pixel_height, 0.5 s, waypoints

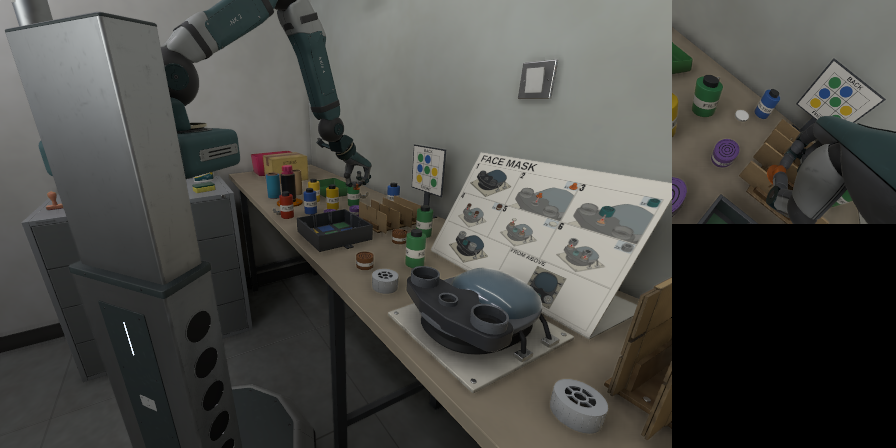R 65 289 1093, -6 99 11, 88 0 47, 1, tips 18 34 106, 19 56 108, 7 44 63. Base. Camera 420, -1 36 93, 100 3 0

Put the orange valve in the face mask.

R376205131500544500499t500505498i501495497m500500500 B500500500
